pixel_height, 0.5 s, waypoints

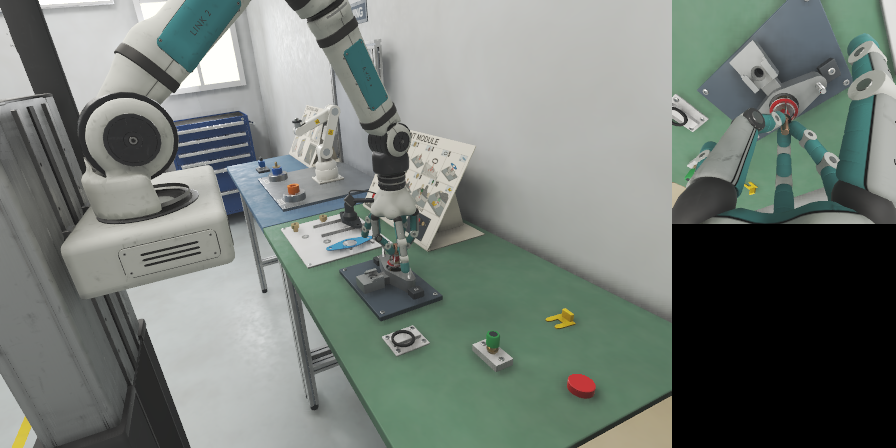R 92 426 813, 0 100 0, 93 0 36, 8, tips 0 -11 147, 98 -32 140, 8 11 147, -7 10 147, -98 -32 140. Base. Camera 515, -4 40 92, 99 11 0

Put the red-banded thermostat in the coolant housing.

R395250079500500500492t500504498i499500501m496497498r503497498l500500500 B500500500
